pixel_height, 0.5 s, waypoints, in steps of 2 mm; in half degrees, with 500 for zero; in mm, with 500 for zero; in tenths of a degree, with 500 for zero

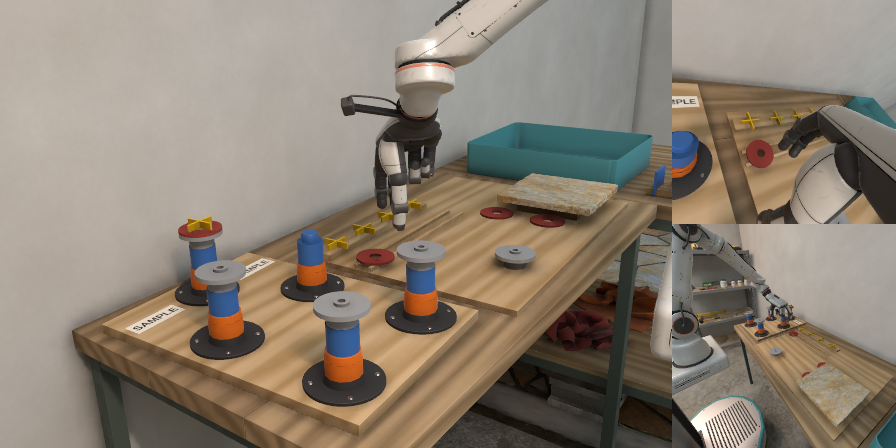R 87 381 1134, -2 100 -1, -7 1 100, 95, tips 21 8 177, 34 125 178, 9 125 178, -14 57 91, -30 55 84. Base. Camera 1355, -1 34 94, 100 4 0

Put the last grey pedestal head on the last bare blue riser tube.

R483209476499564498501t500500500i500500500m500500500r500500503l500500500 B500500500
